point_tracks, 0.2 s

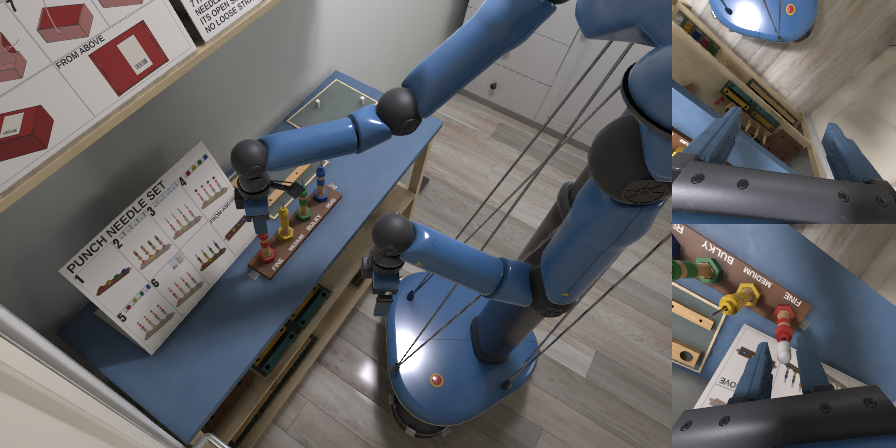R -175 -4 1150, -3 55 83, 13 83 -55, 30. L 94 140 1061, -3 55 83, -1 84 -55, 94. Base. Camera 1143, 3 -55 -84
0: (254.5, 189.8, 1.050)
1: (259.4, 212.3, 1.164)
2: (260.4, 230.2, 1.137)
10: (385.0, 261.2, 0.961)
11: (380.0, 313.0, 1.030)
12: (377.7, 264.9, 1.092)
base: (0.000, 0.000, 0.000)

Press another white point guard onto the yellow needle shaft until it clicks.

0: (253.5, 183.6, 1.034)
1: (258.7, 207.0, 1.148)
2: (259.6, 225.0, 1.120)
10: (385.2, 261.1, 0.961)
11: (380.1, 312.9, 1.029)
12: (377.8, 264.8, 1.092)
